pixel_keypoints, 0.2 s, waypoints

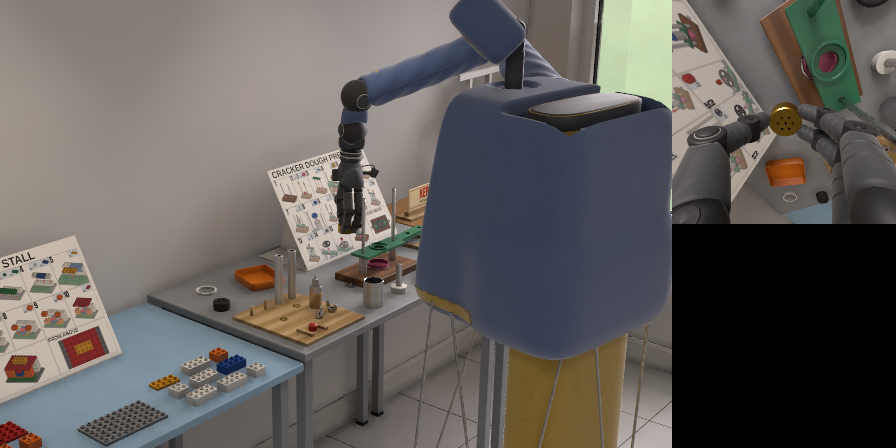R 28 -4 2951, -7 95 29, 31 30 -90, 35, tips 0 -29 176, 15 28 178, -15 29 178. Base. Camera 1815, 0 -95 -32

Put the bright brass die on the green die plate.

R531431501525490498531497503t500511497i500491498m500491498 B500500500
